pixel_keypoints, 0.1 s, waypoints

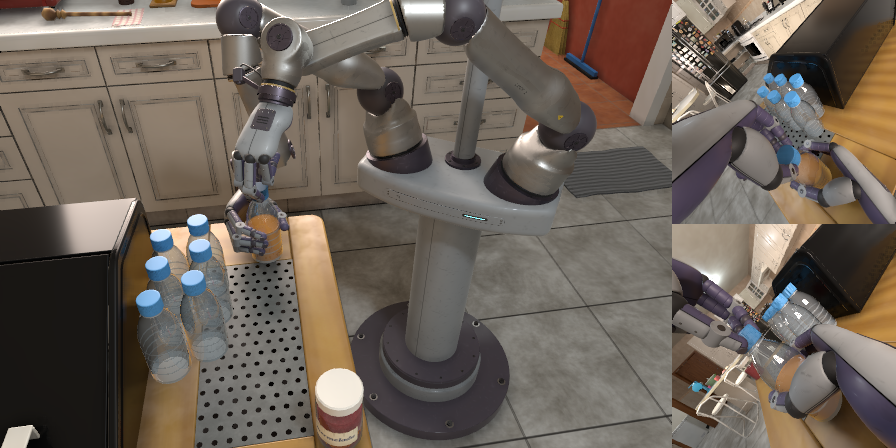R -120 15 947, 70 50 -50, -71 45 -55, 35, tips 17 25 136, 25 78 137, 6 75 137, -14 80 133. L -138 -63 905, -1 78 62, 32 -59 74, 24, tips 17 -29 137, 24 -70 138, 6 -69 137, -11 -28 72. Camera 1491, -1 -78 -62

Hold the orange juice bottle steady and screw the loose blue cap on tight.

R397463500443503496427517505t501527493i500488498m500488495r500496499 L415358499429444489415451514t502469489i499516495m500515493r500500498
